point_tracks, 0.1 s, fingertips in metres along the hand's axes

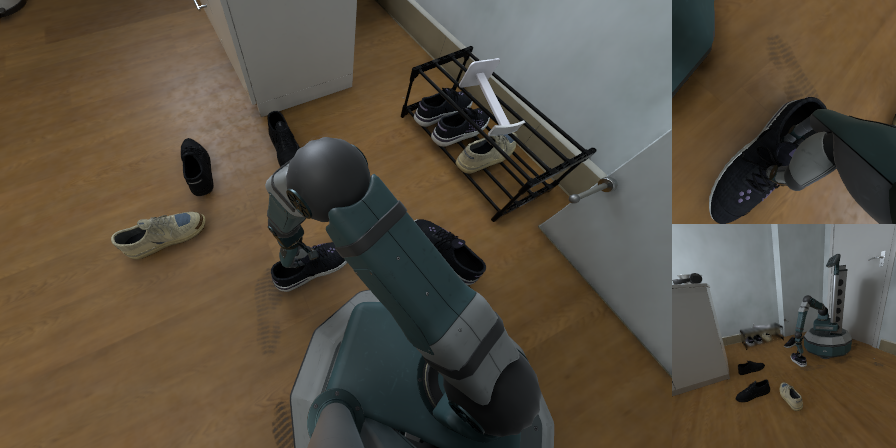R -82 100 897, 54 13 83, -72 59 38, 17, tips 16 28 124, 21 61 126, 4 61 125. Base. Head 20 63. Camera 948, 0 -45 -89
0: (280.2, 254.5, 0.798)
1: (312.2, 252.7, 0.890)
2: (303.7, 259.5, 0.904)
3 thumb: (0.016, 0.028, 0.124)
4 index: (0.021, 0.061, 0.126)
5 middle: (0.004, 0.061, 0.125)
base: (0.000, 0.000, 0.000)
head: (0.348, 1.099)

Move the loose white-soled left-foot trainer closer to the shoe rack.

0: (279.6, 253.0, 0.788)
1: (310.2, 252.8, 0.883)
2: (305.1, 256.9, 0.892)
3 thumb: (0.016, 0.039, 0.121)
4 index: (0.021, 0.053, 0.123)
5 middle: (0.004, 0.057, 0.123)
